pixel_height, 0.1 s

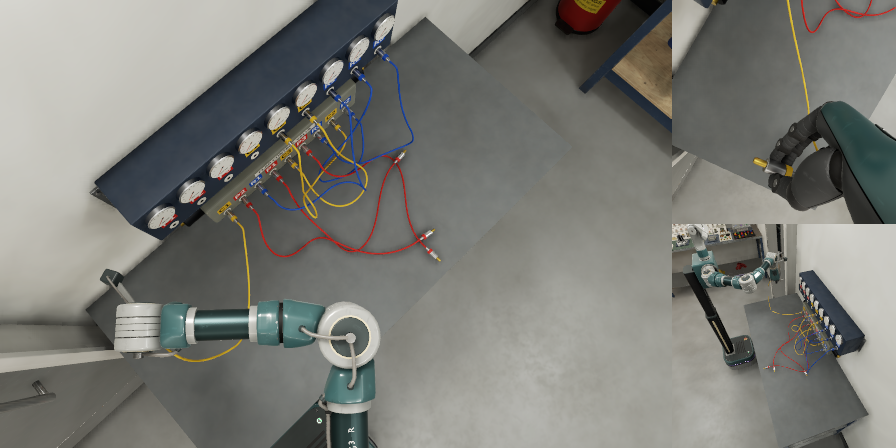R -360 951 -2, -55 75 -37, 57 66 49, 10, tips 13 32 124, 22 55 125, 6 58 125, -10 43 56, -22 42 51. Base. Camera 1322, 0 97 22, 100 0 0

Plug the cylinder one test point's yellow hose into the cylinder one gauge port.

R154332371500500500490t505529489i498485493m499488494r500500500l501500500 B500493500
